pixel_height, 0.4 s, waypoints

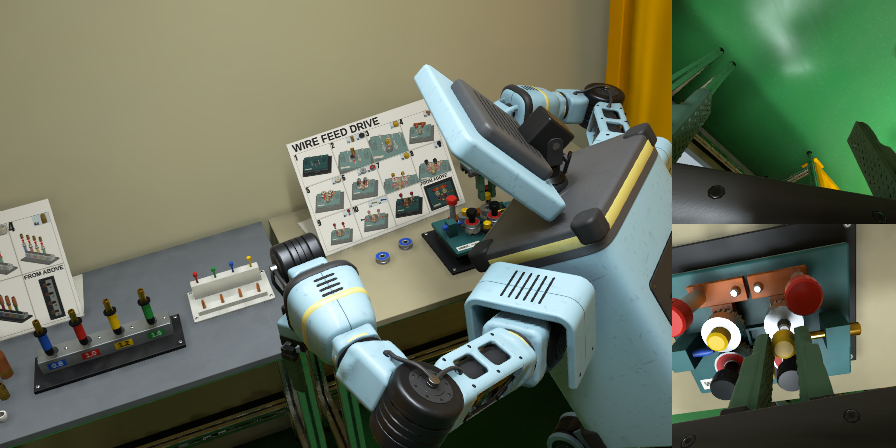R 230 992 1577, 0 100 0, 93 0 36, 18. L -152 869 925, 0 100 0, -53 0 -85, 110. Base. Camera 1118, -8 54 83, 99 14 0

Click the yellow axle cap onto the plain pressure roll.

R486200104500501501482 L319359249 B500500500
